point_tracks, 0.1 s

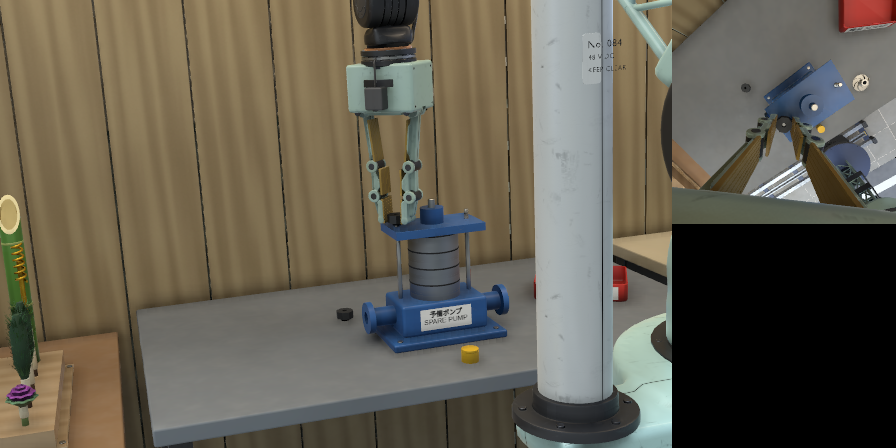R 101 -27 1539, 6 97 21, 86 5 -50, 28. Camera 536, -6 -97 -21
0: (391.6, 135.4, 1.513)
1: (382.4, 206.3, 1.551)
2: (408.4, 207.6, 1.526)

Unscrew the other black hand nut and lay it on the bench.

0: (391.6, 135.4, 1.513)
1: (379.7, 206.2, 1.553)
2: (411.2, 207.7, 1.524)
